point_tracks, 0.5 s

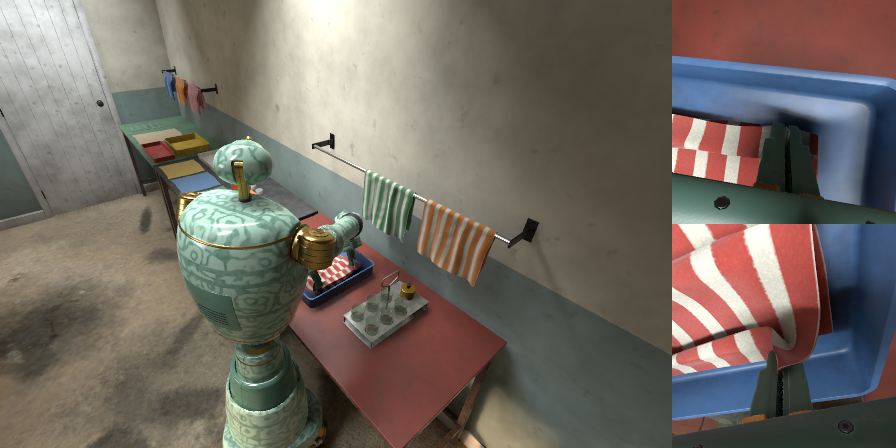R 79 185 1598, 19 97 18, 80 -26 54, 2. L -71 262 1475, 43 85 31, -78 52 -36, 2. Base. Camera 1084, 2 -84 -55
0: (347.1, 237.9, 1.577)
1: (350.0, 263.1, 1.592)
2: (353.6, 261.6, 1.604)
10: (306.2, 260.7, 1.439)
11: (316.7, 284.8, 1.471)
12: (320.7, 281.8, 1.479)
base: (0.000, 0.000, 0.000)

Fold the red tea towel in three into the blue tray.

0: (347.8, 235.8, 1.578)
1: (349.3, 261.1, 1.593)
2: (353.1, 260.1, 1.600)
10: (304.4, 260.7, 1.426)
11: (316.5, 283.0, 1.469)
12: (319.5, 279.8, 1.479)
